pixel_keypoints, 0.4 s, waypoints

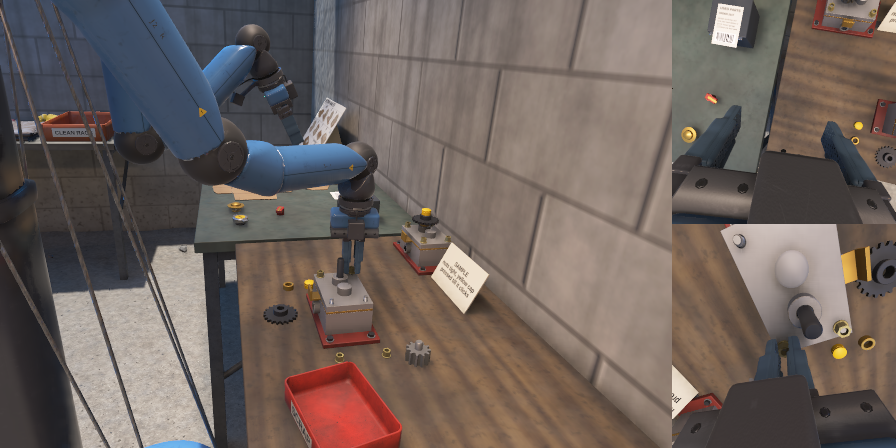R 33 88 965, -4 93 36, -100 -2 -7, 12. L -106 -226 1132, 34 76 56, 25 50 -83, 94. Base. Camera 517, 4 -93 -36

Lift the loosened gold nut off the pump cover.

R518481500517558507512563493 L436294500 B500500500
